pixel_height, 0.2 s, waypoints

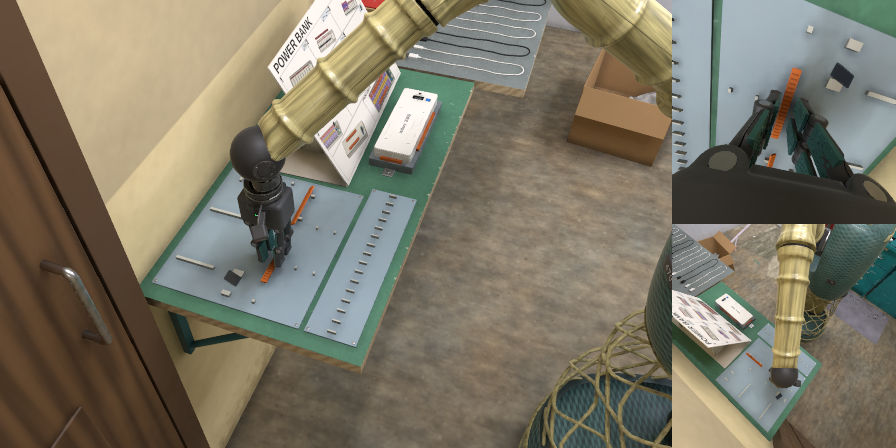R -141 884 743, 0 100 0, -93 0 36, 20. Camera 926, -2 74 67, 100 3 0

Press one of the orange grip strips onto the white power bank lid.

R274251030500501501500
